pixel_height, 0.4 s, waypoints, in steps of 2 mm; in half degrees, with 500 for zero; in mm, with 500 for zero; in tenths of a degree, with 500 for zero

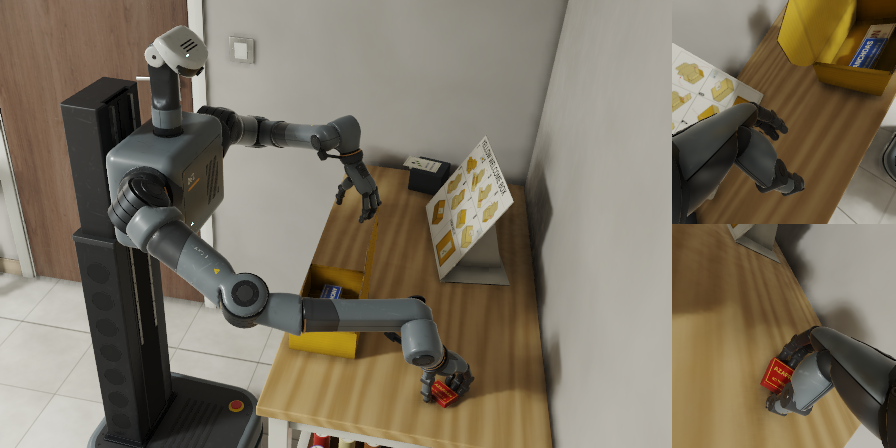R 290 1075 1064, 0 100 -1, 80 0 60, 56, tips 17 10 124, 27 85 125, 6 81 124, -15 78 121. L 99 951 1613, -20 97 15, -79 -25 56, 69, tips 17 -4 124, 27 -89 125, 6 -89 125, -16 -89 121. Base. Camera 1870, 3 53 85, 100 -6 0

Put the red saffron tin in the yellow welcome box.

R438389396500500501478t500505500i500494500m500492500r501492500 L351208459500500500501t499500500i500500500r500500500 B500500500
